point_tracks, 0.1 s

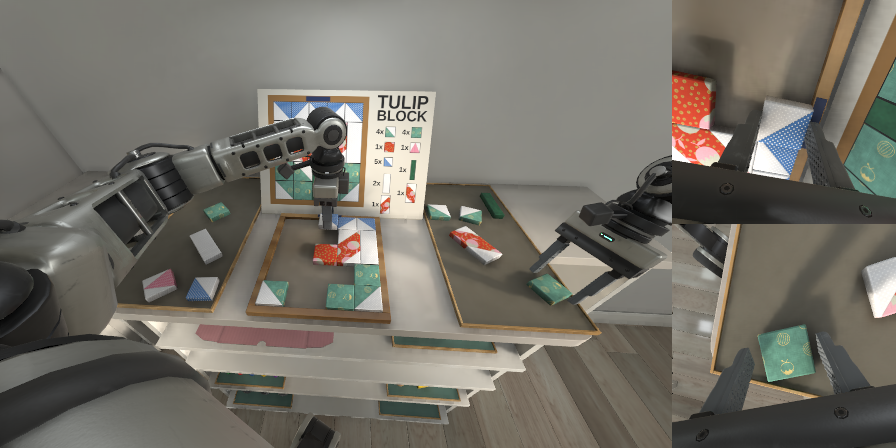R 403 105 439, -34 78 52, -36 -62 70, 61. L -18 -17 574, 0 74 67, 7 -67 74, 43. Base. Head 29 42. Camera 411, 0 -74 -67
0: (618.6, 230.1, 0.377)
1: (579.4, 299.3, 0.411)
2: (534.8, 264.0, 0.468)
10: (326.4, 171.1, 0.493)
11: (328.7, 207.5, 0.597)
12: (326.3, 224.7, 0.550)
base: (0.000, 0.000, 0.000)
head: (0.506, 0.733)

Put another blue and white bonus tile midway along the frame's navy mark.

0: (615.1, 233.5, 0.381)
1: (576.6, 301.6, 0.416)
2: (532.8, 266.3, 0.473)
10: (327.2, 174.5, 0.500)
11: (329.2, 211.4, 0.600)
12: (327.3, 225.4, 0.561)
